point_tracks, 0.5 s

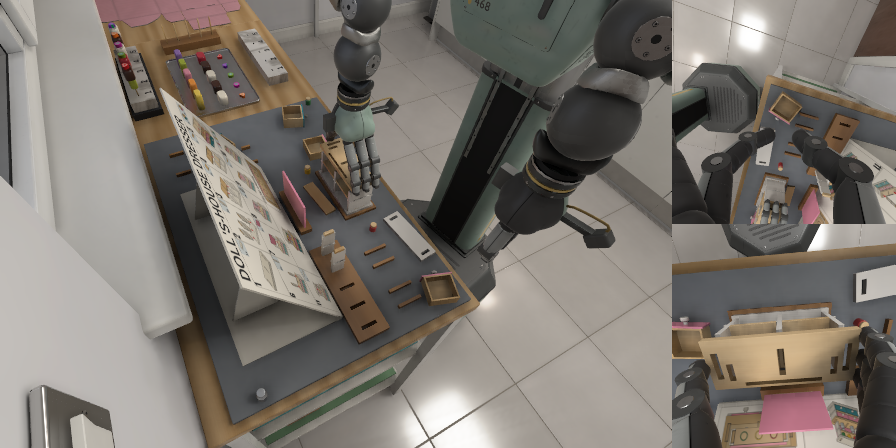R 25 -134 791, -4 59 80, 46 73 -51, 126, tips 0 -83 141, 23 78 145, 0 78 145, -23 78 144. L 240 35 556, -5 58 81, -76 50 -41, 16, tips 0 17 145, 23 -103 129, 0 -16 147, -23 -103 129. Base. Camera 1471, 5 -58 -81
0: (351.0, 113.1, 0.694)
1: (331.2, 139.0, 0.828)
2: (363.8, 183.1, 0.753)
3: (0.000, -0.083, 0.141)
4: (0.023, 0.078, 0.145)
5: (0.000, 0.078, 0.145)
6: (-0.023, 0.078, 0.144)
10: (534.7, 194.3, 0.459)
11: (488.6, 252.7, 0.549)
12: (502.7, 239.9, 0.563)
13: (0.000, 0.017, 0.145)
14: (0.023, -0.103, 0.129)
15: (0.000, -0.016, 0.147)
16: (-0.023, -0.103, 0.129)
base: (0.000, 0.000, 0.000)

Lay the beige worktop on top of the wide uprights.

0: (350.4, 117.6, 0.703)
1: (330.9, 142.5, 0.837)
2: (363.1, 186.5, 0.762)
3: (0.000, -0.082, 0.141)
4: (0.023, 0.077, 0.145)
5: (0.000, 0.078, 0.146)
6: (-0.023, 0.078, 0.145)
10: (534.6, 194.4, 0.459)
11: (488.6, 252.7, 0.549)
12: (502.6, 240.0, 0.563)
14: (0.023, -0.104, 0.129)
16: (-0.023, -0.102, 0.130)
